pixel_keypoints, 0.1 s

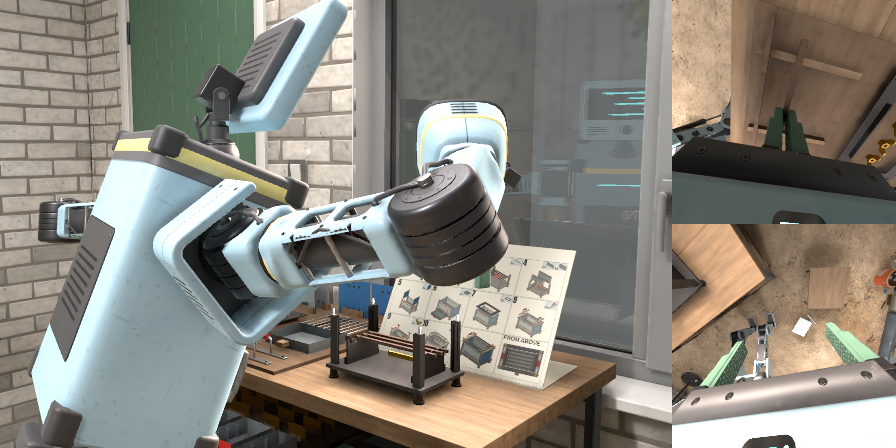R 170 69 970, 1 99 11, 46 10 -88, 110. L -382 224 1757, 0 99 10, 68 -8 73, 6. Base. Camera 482, 0 -99 -11

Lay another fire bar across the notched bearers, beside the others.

R618445500 L369550488373619487367620490 B500500500
